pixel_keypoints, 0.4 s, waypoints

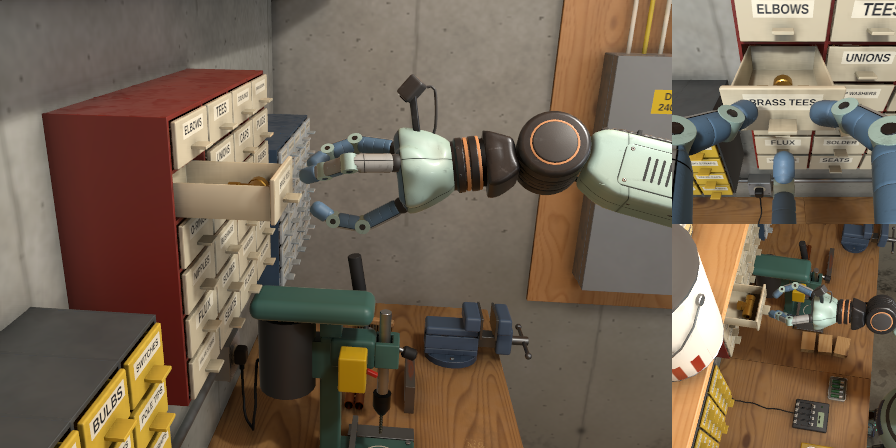R -19 -47 715, -98 11 15, 17 18 97, 45, tips 0 -30 147, 26 15 146, -26 15 147. Camera 1782, 1 -94 -33

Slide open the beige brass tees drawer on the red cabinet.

R589413500i501501501m500500500
